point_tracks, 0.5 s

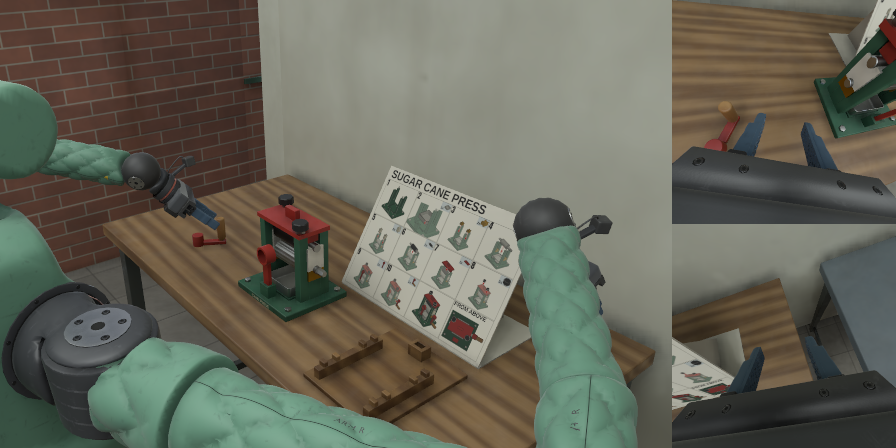R 407 132 1085, 48 61 63, 55 36 -76, 58. L -307 -11 1603, 70 53 47, 29 39 -87, 50. Base. Camera 784, 0 -91 -42
0: (558.9, 260.5, 1.009)
1: (558.7, 291.4, 1.115)
2: (597.4, 312.2, 1.055)
10: (171.3, 191.5, 1.546)
11: (212.8, 224.0, 1.572)
12: (209.4, 213.1, 1.634)
base: (0.000, 0.000, 0.000)

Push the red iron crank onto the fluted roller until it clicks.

0: (558.7, 259.8, 1.009)
1: (558.6, 290.7, 1.114)
2: (597.3, 311.6, 1.055)
10: (155.2, 193.6, 1.646)
11: (194.7, 223.8, 1.659)
12: (195.9, 212.7, 1.722)
